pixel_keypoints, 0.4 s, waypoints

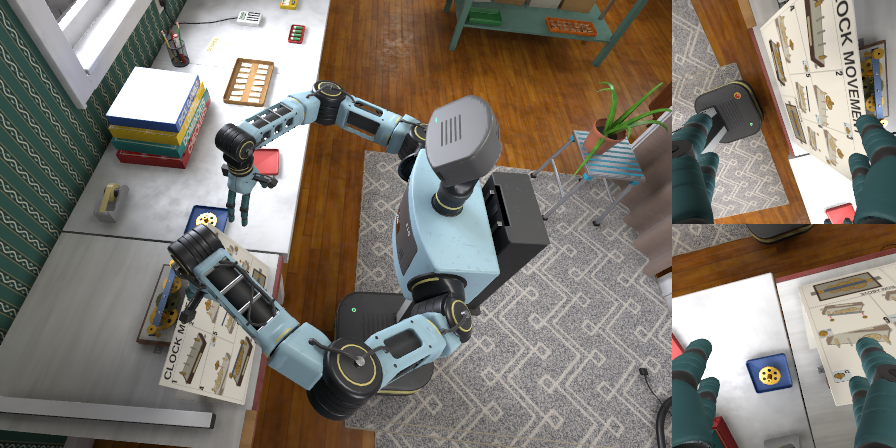R -238 -64 1024, -7 53 85, -30 80 -52, 112, tips 19 -66 131, 19 66 131, -19 66 131, -19 -66 131. L -240 159 797, -7 53 85, -93 -35 14, 112, tips 19 66 131, 19 -66 131, -19 -66 131, -19 66 131. Base. Camera 1166, 7 -53 -85

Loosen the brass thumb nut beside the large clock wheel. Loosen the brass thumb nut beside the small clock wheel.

R404422498421438498400493499t500500500i500500500m500500500r500500500 L371580496357596497412631497i500500500m500500500r500500500 B587517487
